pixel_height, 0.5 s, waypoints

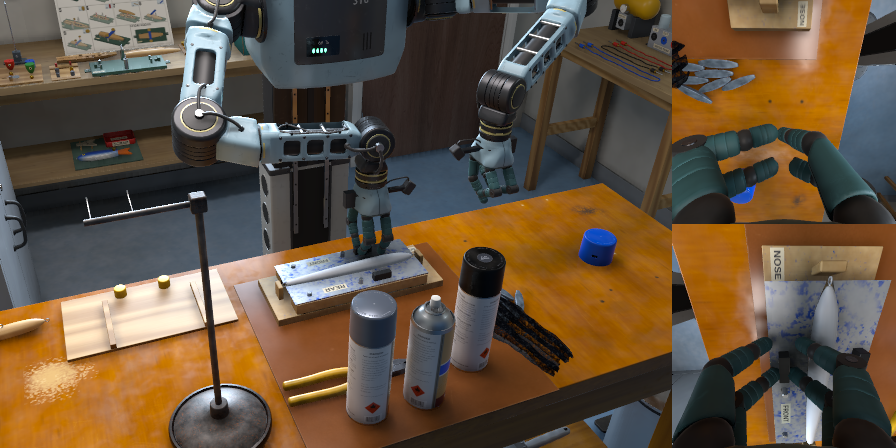R 78 767 1105, 0 100 -7, 37 -6 -93, 23, tips 19 -19 131, 19 19 131, -19 12 130, -19 -11 129. L 308 694 1173, 0 100 0, -38 0 93, 0, tips 1 0 132, 19 -13 106, -19 -13 105, -19 13 106. Base. Camera 824, 1 55 84, 100 -2 0

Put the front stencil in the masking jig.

R367241062501500501505t500498500i500503500m500503500r500497500 L484196130500500500500t500500500i500500500m500500501r500500500 B500500500
